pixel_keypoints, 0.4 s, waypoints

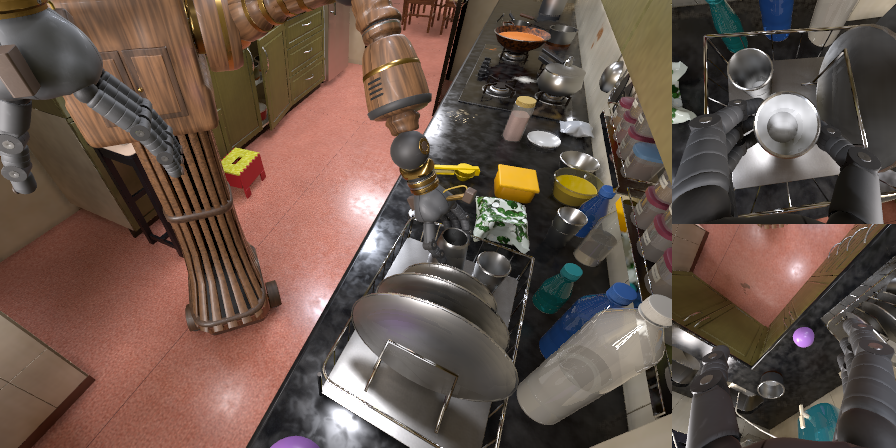R -256 -63 361, 0 71 71, 94 -24 24, 126, tips 0 -75 145, 23 74 147, 0 74 147, -23 74 147. L 251 49 729, 45 84 31, -64 54 -54, 60, tips 0 41 145, 23 -30 146, 0 -37 146, -23 -35 147. Camera 721, 0 -71 -71

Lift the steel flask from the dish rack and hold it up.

R193231497i500500500m500500500r500500500 L593461500606544506619519494t500467491i500516497m500523496r500522496
